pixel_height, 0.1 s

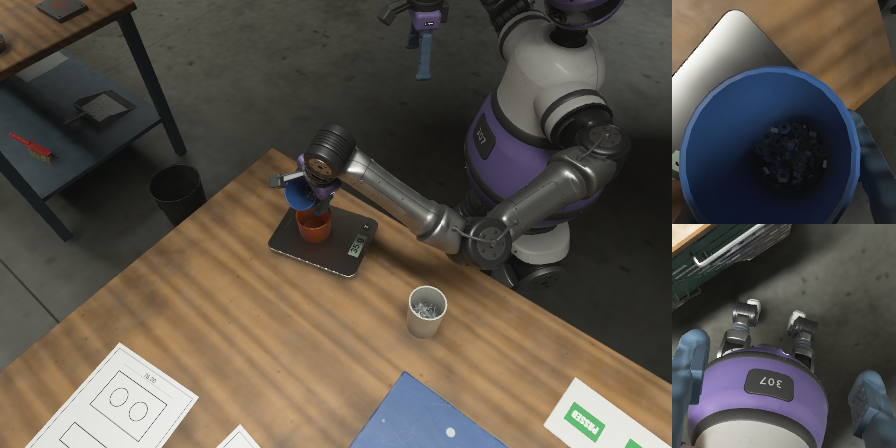R 155 590 862, 0 100 0, -10 0 99, 100. L -77 729 616, -24 91 35, -52 -42 74, 71. Camera 897, -3 81 59, 100 3 0

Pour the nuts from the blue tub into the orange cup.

R417058307 L316184157517501490490
